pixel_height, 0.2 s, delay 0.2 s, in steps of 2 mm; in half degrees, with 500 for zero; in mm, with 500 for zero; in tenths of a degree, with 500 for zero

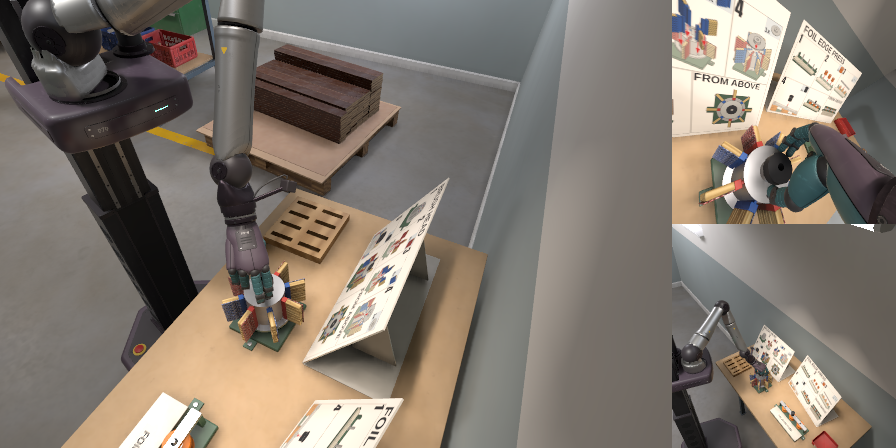R -135 630 457, -2 100 0, 32 0 -95, 50, tips 15 14 124, 24 79 125, 7 79 125, -10 40 66, -22 39 59. Base. Camera 1625, 2 71 71, 100 -3 0

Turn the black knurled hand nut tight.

R262280498501384498501t500500500i500500500m500500500r500500500l500500500 B500500500
